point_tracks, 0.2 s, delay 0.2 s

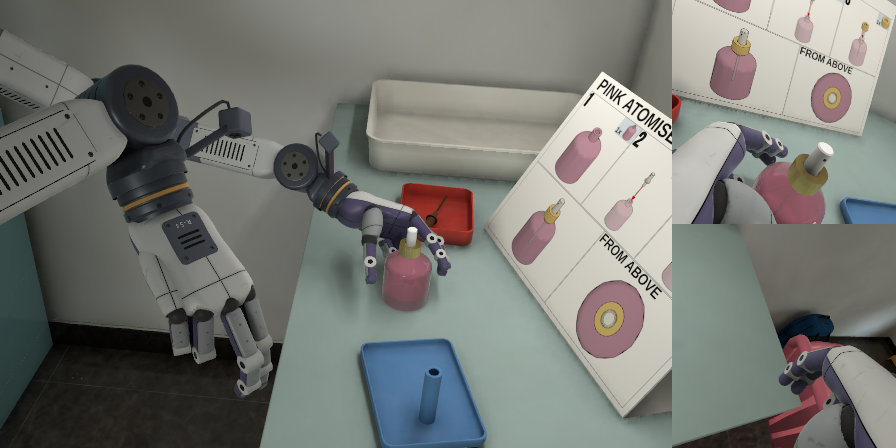R -105 114 663, -4 84 54, 66 42 -62, 79, tips 15 0 124, 24 94 125, 7 94 125, -10 40 66, -21 39 59. L 99 63 1022, 25 86 -45, -95 13 -27, 92, tips 15 7 124, 24 -100 126, 6 -100 126, -10 -41 62, -21 -39 57. Camera 1449, 4 -84 -54
0: (211.5, 238.7, 0.598)
1: (188.8, 321.2, 0.693)
2: (251.4, 379.7, 0.632)
3: (0.015, 0.000, 0.124)
4: (0.024, 0.094, 0.125)
5: (0.007, 0.094, 0.125)
6: (-0.010, 0.040, 0.066)
7: (-0.021, 0.039, 0.059)
10: (382.2, 196.1, 1.077)
11: (368.2, 274.5, 1.007)
12: (442.8, 262.7, 1.038)
13: (0.015, 0.007, 0.124)
14: (0.024, -0.100, 0.126)
15: (0.006, -0.100, 0.126)
16: (-0.010, -0.041, 0.062)
17: (-0.021, -0.039, 0.057)

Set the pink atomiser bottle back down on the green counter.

0: (211.4, 238.3, 0.598)
1: (188.8, 320.9, 0.693)
2: (251.2, 379.2, 0.632)
10: (371.3, 159.5, 1.103)
11: (355.5, 233.7, 1.032)
12: (431.2, 223.0, 1.064)
13: (0.016, 0.012, 0.123)
14: (0.023, -0.105, 0.124)
15: (0.006, -0.106, 0.125)
16: (-0.010, -0.040, 0.065)
17: (-0.021, -0.039, 0.060)
